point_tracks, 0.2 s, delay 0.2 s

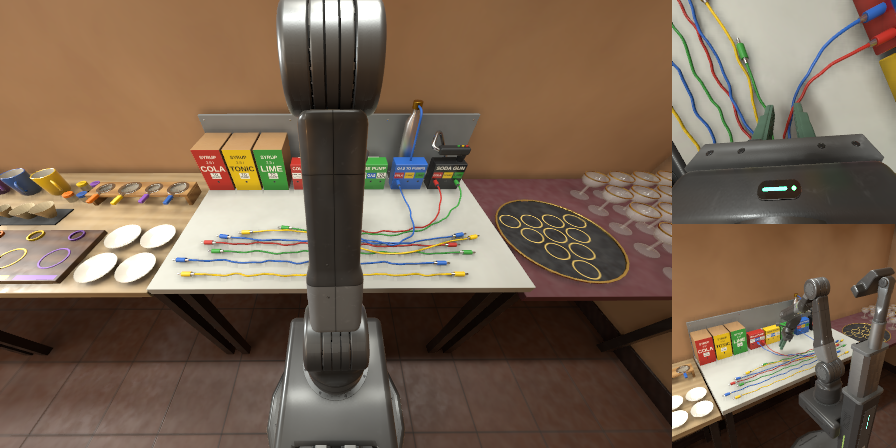R -42 -59 774, -39 52 76, 36 -67 65, 27. Base. Head 0 46. Camera 600, 0 -70 -72
0: (336.6, 183.0, 0.683)
1: (320.2, 210.2, 0.759)
2: (325.6, 201.7, 0.790)
base: (0.000, 0.000, 0.000)
head: (-0.003, 0.799)

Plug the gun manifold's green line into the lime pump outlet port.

0: (307.8, 189.5, 0.680)
1: (294.1, 218.3, 0.748)
2: (298.2, 208.9, 0.781)
